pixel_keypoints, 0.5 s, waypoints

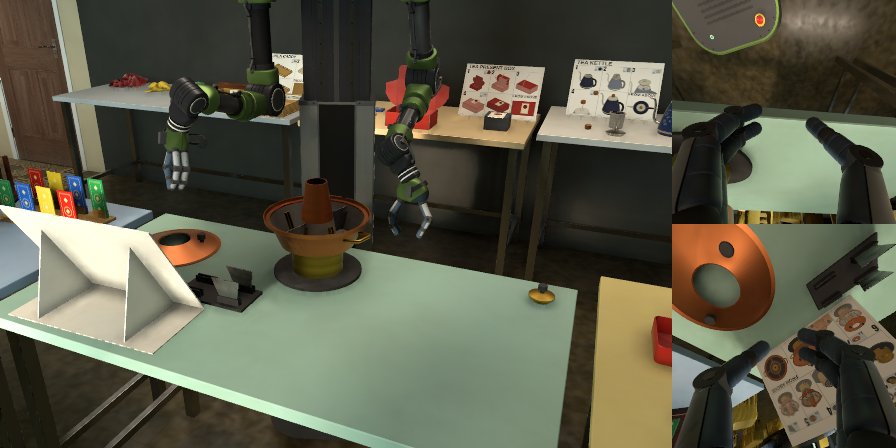R -429 -106 1530, -8 99 8, 60 11 -80, 30, tips 0 -24 146, 12 23 147, -12 23 147. L 206 20 1650, -8 98 20, 91 16 -38, 48, tips 0 33 146, 12 -32 146, -12 -32 147. Base. Camera 736, -1 -92 -40

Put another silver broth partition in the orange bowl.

R358441450368511449365511435t500500500i500500500m500500500 L575447500581512501561507499t500500500i500500500m500500500 B500500500
